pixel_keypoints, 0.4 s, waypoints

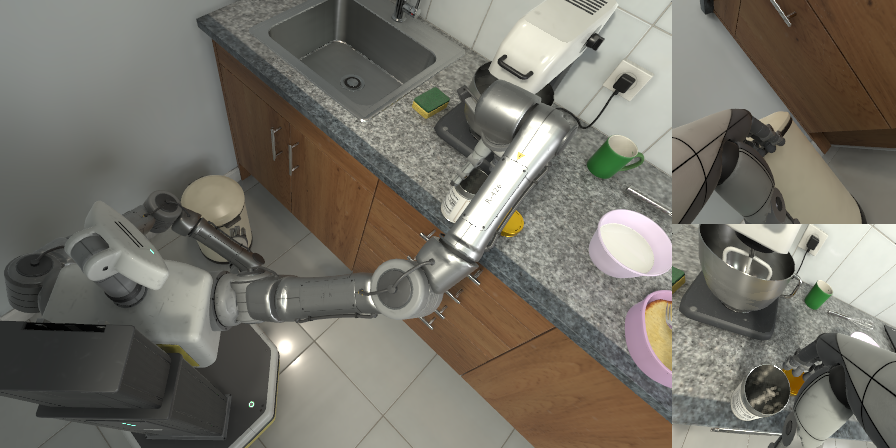R 297 -106 850, -28 53 80, 88 -20 44, 104, tips 9 -10 133, 25 112 135, 7 113 135, -11 113 131. L -360 83 1557, -18 4 98, 15 99 -1, 104, tips 9 10 133, 25 -112 135, 6 -113 135, -11 -113 131. Camera 1744, 8 -50 -86

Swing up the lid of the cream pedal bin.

R674364500 L409541526413562525409516523
